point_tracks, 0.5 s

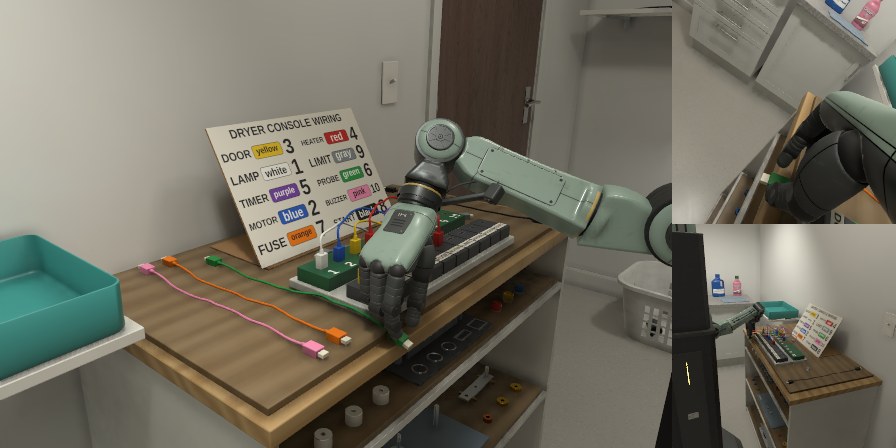R 97 138 780, 4 96 27, -65 23 -72, 11, tips 19 35 149, 21 77 150, 8 53 89, -13 49 79. Base. Camera 1267, 0 -95 -32
0: (402.4, 239.9, 0.747)
1: (409.2, 316.7, 0.791)
2: (397.0, 324.5, 0.768)
3: (0.019, 0.035, 0.149)
4: (0.021, 0.077, 0.150)
5: (0.008, 0.053, 0.089)
6: (-0.013, 0.049, 0.079)
base: (0.000, 0.000, 0.000)

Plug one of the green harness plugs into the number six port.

0: (388.9, 222.3, 0.754)
1: (398.0, 299.3, 0.797)
2: (384.7, 307.1, 0.774)
3: (0.019, 0.033, 0.149)
4: (0.021, 0.078, 0.150)
6: (-0.013, 0.049, 0.080)
